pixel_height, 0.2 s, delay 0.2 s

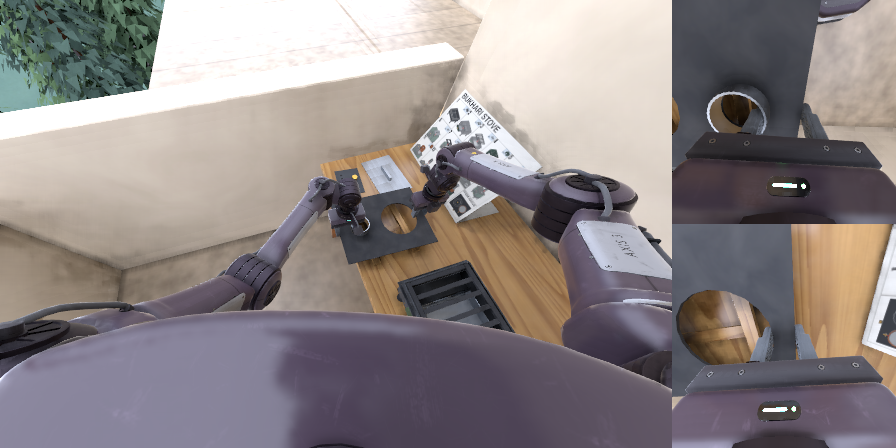R 307 701 450, -1 100 5, 96 0 26, 31. L 32 706 377, 0 100 -3, -97 -1 -25, 48. Base. Camera 755, 0 87 50, 100 0 0

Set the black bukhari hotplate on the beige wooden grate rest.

R419214048499494499488 L347236043497493499490 B500500500
